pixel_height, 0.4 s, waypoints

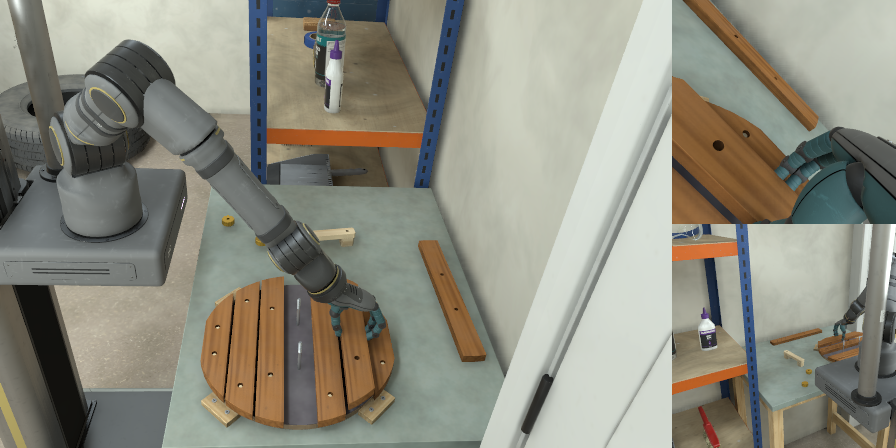R 82 711 693, 1 100 1, 100 -1 7, 36, tips 12 14 104, 18 63 105, 3 64 105. Base. Camera 759, 4 58 81, 100 -7 0

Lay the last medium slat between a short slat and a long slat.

R353332042500500500485t502527492i499483496m500491497 B500500500
